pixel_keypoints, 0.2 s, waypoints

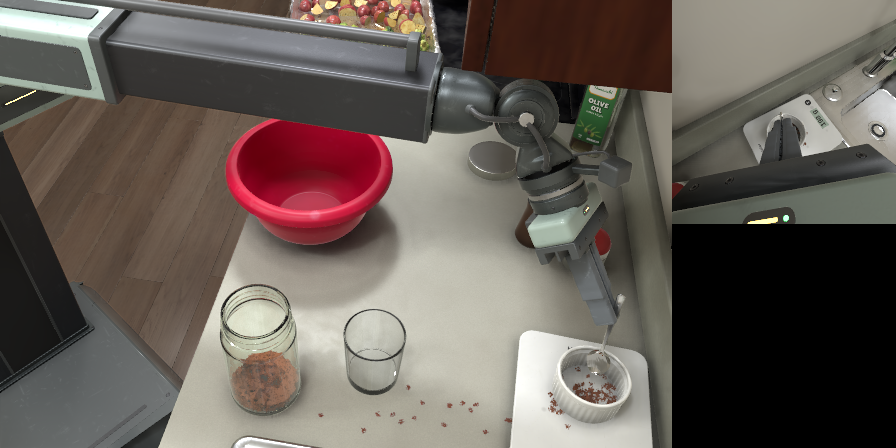R 317 103 815, 42 88 20, -56 43 -71, 1. Camera 821, 0 -69 -72

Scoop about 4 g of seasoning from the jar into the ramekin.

R731497498767627495762638500
